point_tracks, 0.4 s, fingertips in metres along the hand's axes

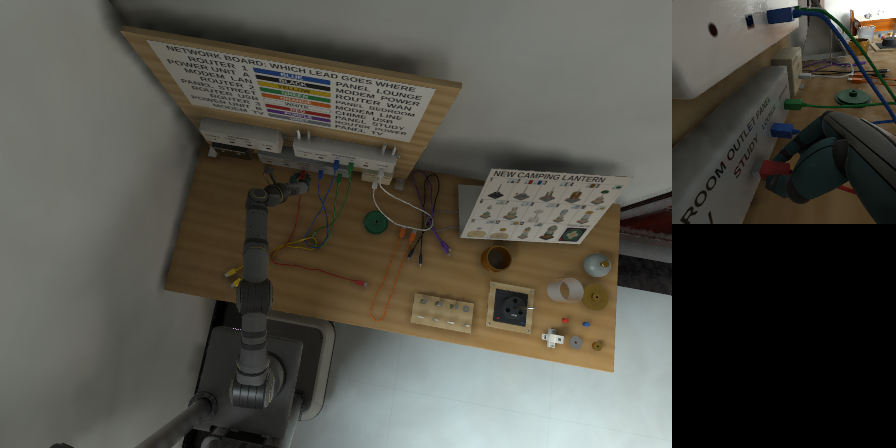R -110 -166 1331, 12 -62 78, 96 27 6, 4, tips 9 27 104, 13 49 105, 5 37 53. Base. Camera 1356, 1 -19 -98
0: (295.4, 193.8, 1.238)
1: (299.0, 172.9, 1.331)
2: (305.8, 174.8, 1.332)
3 thumb: (0.009, 0.027, 0.104)
4 index: (0.013, 0.049, 0.105)
5 middle: (0.005, 0.037, 0.053)
base: (0.000, 0.000, 0.000)

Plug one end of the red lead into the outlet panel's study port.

0: (294.5, 191.8, 1.240)
1: (298.7, 171.2, 1.332)
2: (304.4, 172.8, 1.334)
3 thumb: (0.014, 0.050, 0.095)
4 index: (0.018, 0.026, 0.094)
5 middle: (0.005, 0.038, 0.053)
